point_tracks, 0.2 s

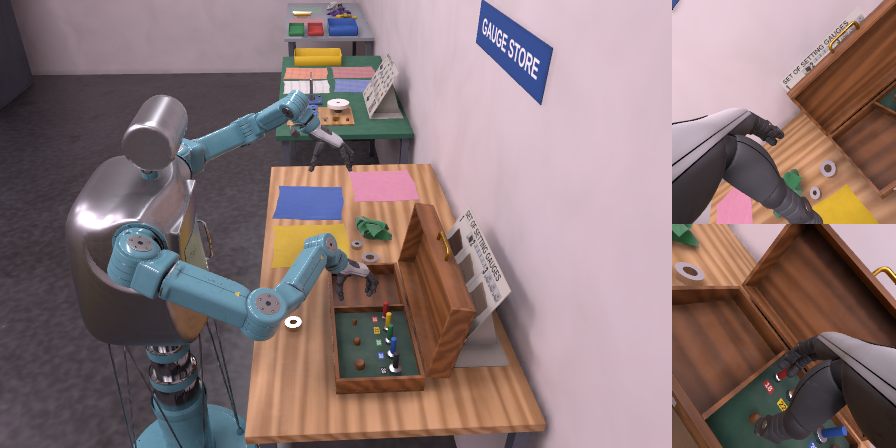R 54 200 1588, 0 84 54, 95 -17 27, 66, tips 15 6 124, 24 88 125, 7 87 125. L -16 -173 1694, 0 85 53, -100 3 -6, 96, tips 15 12 123, 21 -106 124, 4 -106 125. Base. Camera 1143, 0 -84 -53
0: (354.7, 258.8, 1.524)
1: (339.6, 295.8, 1.577)
2: (368.0, 289.7, 1.600)
3: (0.015, 0.006, 0.124)
4: (0.024, 0.088, 0.125)
5: (0.007, 0.087, 0.125)
10: (329.7, 129.9, 1.630)
11: (310.8, 167.1, 1.691)
12: (348.6, 166.1, 1.698)
13: (0.015, 0.012, 0.123)
14: (0.021, -0.106, 0.124)
15: (0.004, -0.106, 0.125)
base: (0.000, 0.000, 0.000)

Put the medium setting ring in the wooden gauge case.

0: (338.6, 260.6, 1.526)
1: (323.5, 297.9, 1.577)
2: (352.3, 291.1, 1.604)
4: (0.024, 0.089, 0.125)
5: (0.007, 0.089, 0.125)
10: (329.7, 129.8, 1.630)
11: (310.8, 167.1, 1.690)
12: (348.6, 166.0, 1.698)
